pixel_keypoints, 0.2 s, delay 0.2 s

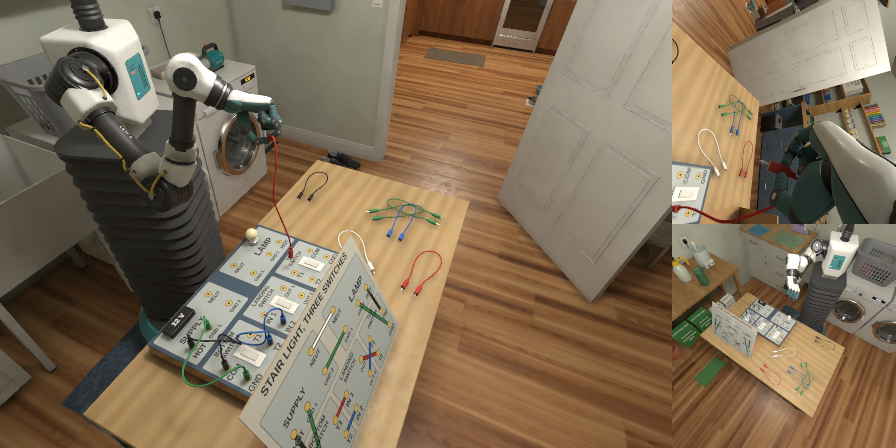R -148 -189 856, 41 84 35, 76 -53 38, 1, tips 19 35 106, 20 57 107, 7 45 63, -11 43 55, -22 42 50. Base. Camera 830, 3 -74 -67

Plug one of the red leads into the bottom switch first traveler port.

R410303500433379502439375499t501509496i501492496m500500500r500501500l501499501 B495517446
